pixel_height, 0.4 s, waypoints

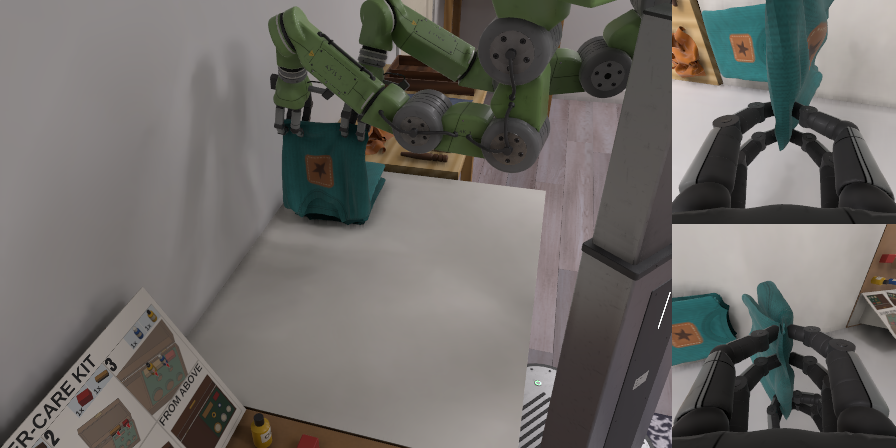R 9 609 1219, -27 92 -30, -25 -36 -90, 4, tips 18 -10 144, 18 10 144, -18 11 144, -18 -7 143. L -125 609 1262, -8 95 30, -32 26 -91, 3, tips 18 10 143, 18 -9 144, -18 -10 144, -18 10 143. Base. Camera 916, -3 57 82, 100 5 0

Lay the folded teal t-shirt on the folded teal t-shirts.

R346130301502500500496t500528483i500460470m500460471r500537473 L287125302499499501497t500473483i500539471m500540471r500461472 B500500500
